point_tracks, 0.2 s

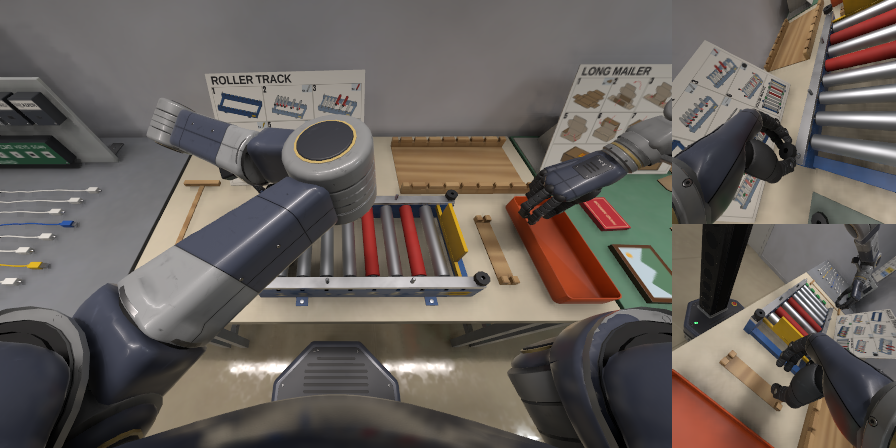R 432 -18 497, 0 56 83, -98 15 -10, 26, tips 15 26 125, 24 67 125, 6 68 125, -10 41 66, -21 40 59. L -162 -91 587, 0 56 83, -76 53 -36, 20, tips 15 -30 124, 24 -64 125, 6 -64 125, -10 -42 56, -22 -42 51. Base. Head 0 56. Camera 555, 0 -56 -83
0: (590.3, 172.6, 0.397)
1: (548.8, 212.7, 0.499)
2: (529.2, 215.8, 0.494)
3: (0.015, 0.026, 0.125)
4: (0.024, 0.067, 0.125)
5: (0.006, 0.068, 0.125)
6: (-0.010, 0.041, 0.066)
7: (-0.021, 0.040, 0.059)
10: (257.1, 146.8, 0.488)
11: (263.4, 190.6, 0.580)
12: (277.0, 183.0, 0.594)
13: (0.015, -0.030, 0.124)
14: (0.024, -0.064, 0.125)
15: (0.006, -0.064, 0.125)
16: (-0.010, -0.042, 0.056)
17: (-0.022, -0.042, 0.051)
base: (0.000, 0.000, 0.000)
head: (0.001, 0.978)

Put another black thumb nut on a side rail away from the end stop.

0: (590.6, 172.9, 0.396)
1: (549.0, 213.0, 0.498)
2: (529.4, 216.1, 0.494)
7: (-0.022, 0.040, 0.059)
10: (258.4, 150.9, 0.496)
11: (267.1, 191.6, 0.591)
12: (275.6, 186.9, 0.600)
13: (0.017, -0.046, 0.119)
14: (0.023, -0.056, 0.123)
15: (0.006, -0.057, 0.122)
17: (-0.021, -0.041, 0.051)
head: (0.002, 0.978)
